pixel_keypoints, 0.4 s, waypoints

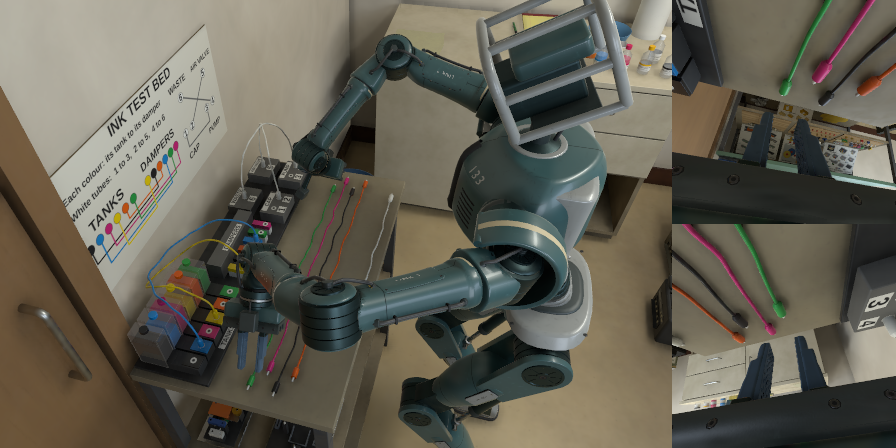R -11 -134 1431, 26 12 96, -93 -24 28, 25. L -167 272 1039, -11 99 11, 98 12 -16, 25. Base. Camera 986, -3 -71 -71

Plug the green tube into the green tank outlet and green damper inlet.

R485422504504431507488427505 L426619516426713504405705506 B500500500
